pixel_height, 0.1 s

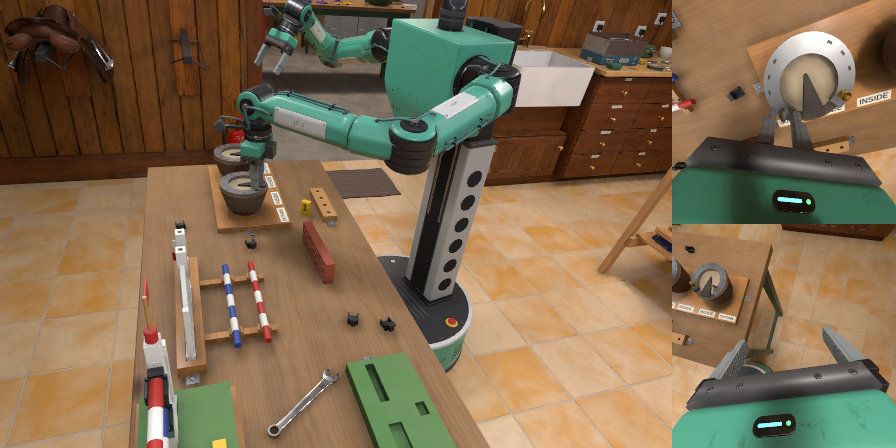R -195 432 1612, -44 82 -36, -63 0 77, 110. L -151 574 1050, -1 100 0, 19 0 98, 21. Base. Camera 698, 5 55 84, 100 -9 0

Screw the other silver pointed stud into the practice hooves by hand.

R266065266 L256181123500456500500 B500500500
